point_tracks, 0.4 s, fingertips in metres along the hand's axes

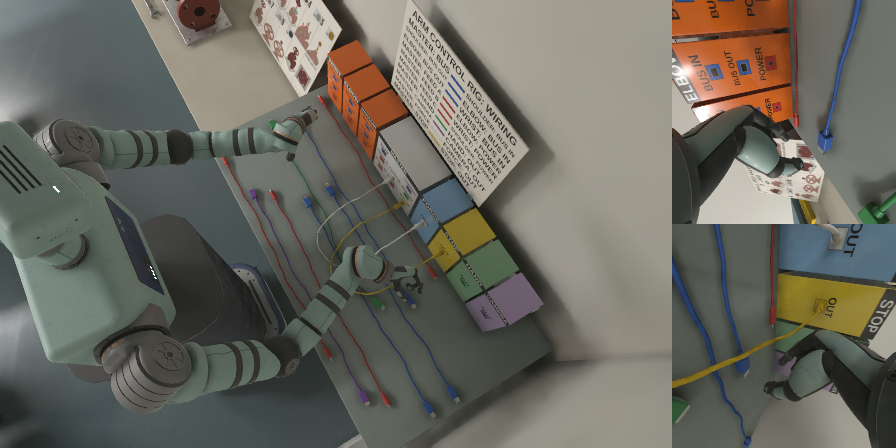R 204 187 1178, 39 83 41, 86 -49 18, 18, tips 13 18 105, 13 61 106, 5 36 62. L -108 -338 1354, -36 -44 83, -89 43 -15, 18, tips 13 -18 105, 13 -61 106, 5 -36 62. Base. Camera 2058, 1 -32 -95
0: (396.7, 257.3, 1.130)
1: (405.8, 296.9, 1.175)
2: (417.4, 289.6, 1.182)
3 thumb: (0.013, 0.018, 0.105)
4 index: (0.013, 0.061, 0.106)
5 middle: (0.005, 0.036, 0.062)
10: (312.1, 122.1, 1.255)
11: (294.3, 114.8, 1.352)
12: (305.3, 109.9, 1.357)
13 thumb: (0.013, -0.018, 0.105)
14 index: (0.013, -0.061, 0.106)
15 middle: (0.005, -0.036, 0.062)
base: (0.000, 0.000, 0.000)

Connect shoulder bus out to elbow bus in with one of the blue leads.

0: (396.4, 257.9, 1.141)
1: (405.1, 297.3, 1.186)
2: (416.8, 290.2, 1.192)
5 middle: (0.005, 0.037, 0.062)
10: (312.8, 124.1, 1.266)
11: (294.5, 117.0, 1.361)
12: (305.5, 111.9, 1.367)
13 thumb: (0.013, -0.019, 0.105)
